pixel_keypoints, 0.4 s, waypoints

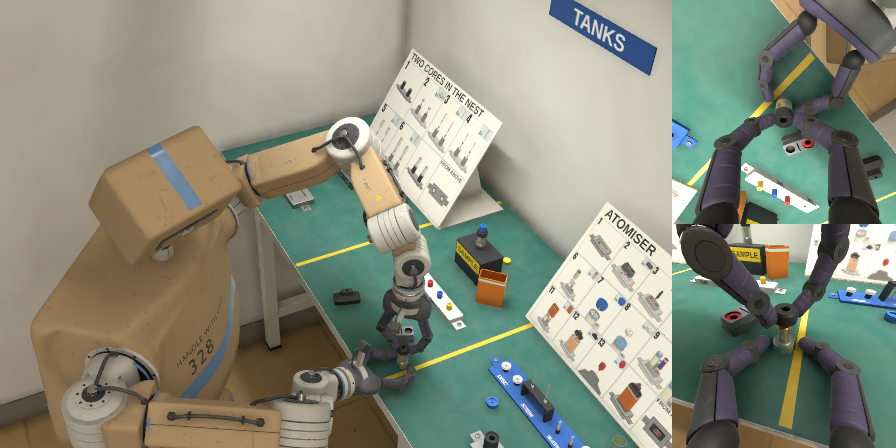R 129 279 1602, 75 -12 65, 61 49 -62, 34, tips 0 -26 146, 0 25 147. L 134 240 1578, 0 78 62, -95 -20 25, 17, tips 0 17 146, 0 -17 146. Base. Camera 1227, -1 -78 -62

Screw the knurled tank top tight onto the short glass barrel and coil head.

R519728500553693501573719499t500499500i500500500 L570617502560680501572684503t500485494i500521491 B500500500
